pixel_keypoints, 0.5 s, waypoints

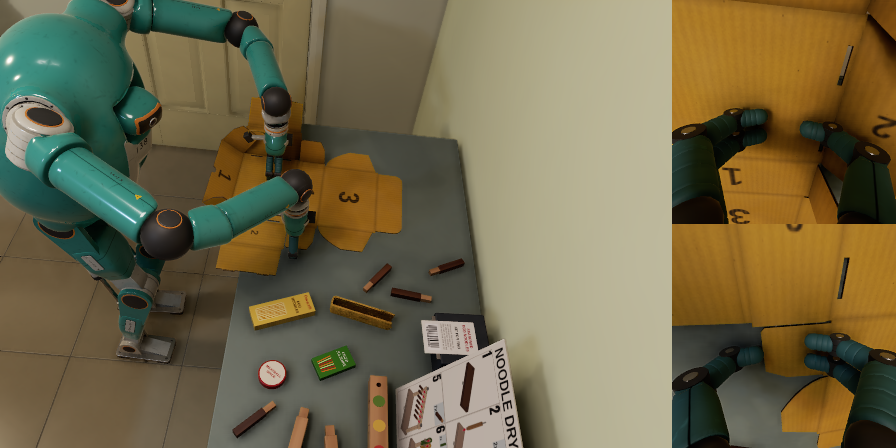R -100 42 1377, -6 52 85, 7 -85 53, 40, tips 0 -29 129, 12 28 131, -12 28 131. L -164 -147 1518, -9 63 77, 5 -77 64, 32, tips 0 25 132, 12 -24 133, -12 -25 133. Base. Camera 1956, 10 -62 -77

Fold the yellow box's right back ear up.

R459488498458541499460510499t500500500i500501500m500500501 L440375507441416504438431509t500493495i500508496m500508496 B500500500
